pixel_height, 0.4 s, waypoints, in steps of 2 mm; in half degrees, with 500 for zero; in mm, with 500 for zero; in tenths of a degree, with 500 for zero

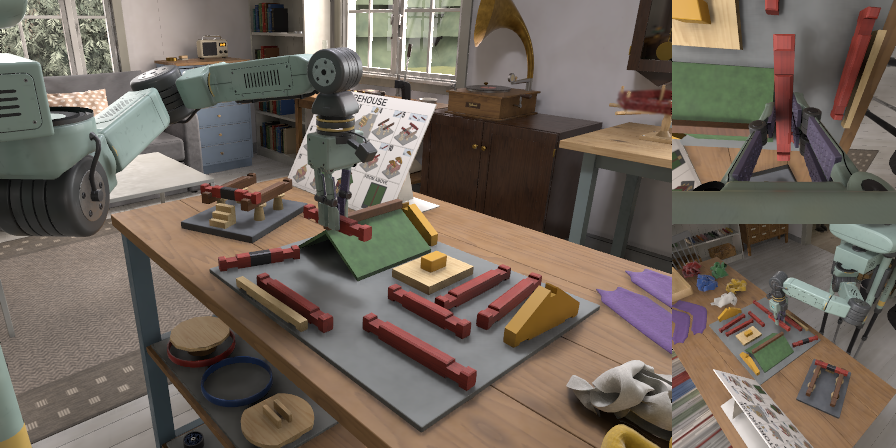R -1 322 859, 0 100 0, -73 0 -68, 19. Base. Camera 1253, 0 37 93, 100 0 0

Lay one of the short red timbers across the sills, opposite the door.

R306186471500487500490 B500500500
